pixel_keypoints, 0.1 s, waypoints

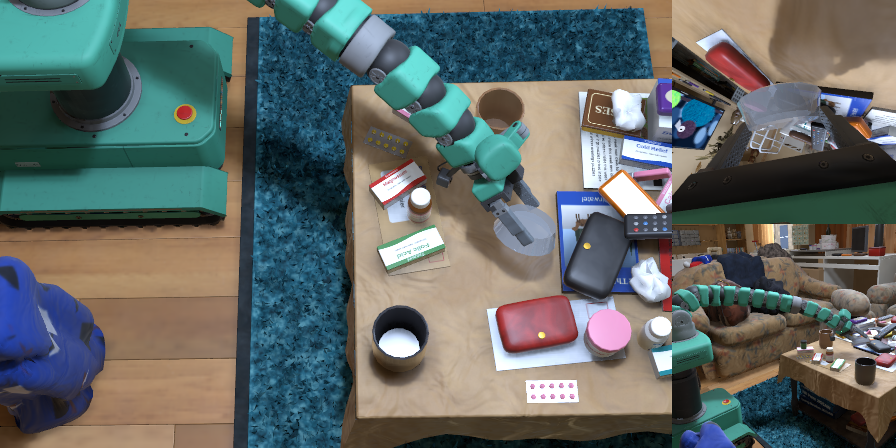R 322 -7 1649, 63 71 32, 25 -57 78, 96. Camera 1633, -3 -38 -92

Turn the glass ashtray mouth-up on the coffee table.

R648413499702503495678481502
